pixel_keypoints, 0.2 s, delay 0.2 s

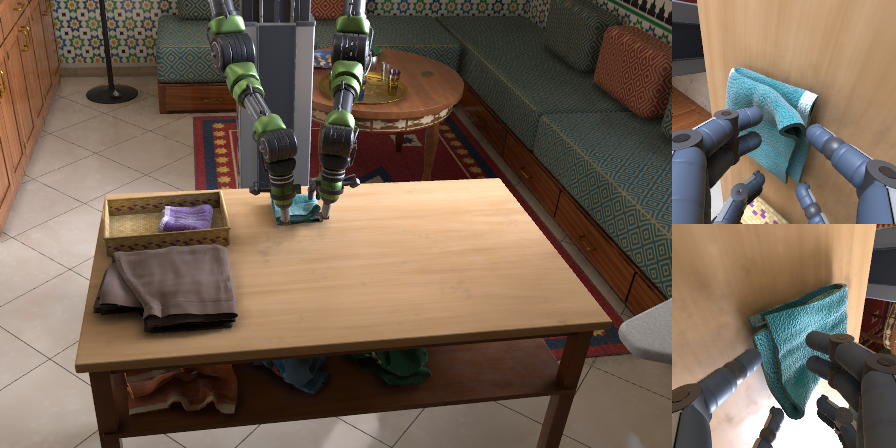R -135 -41 1948, 0 39 92, -7 -92 39, 37, tips 0 -28 145, 12 26 147, -12 26 147. L -52 -52 1966, -30 41 86, 17 91 -37, 37, tips 0 28 145, 12 -26 146, -12 -26 147. Base. Camera 1036, 5 -85 -52

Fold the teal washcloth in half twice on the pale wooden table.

R446448493451493492449461494t500499500i500501500m500500500 L494440493483487493479455494t500501500i500499500m500499500 B500500500
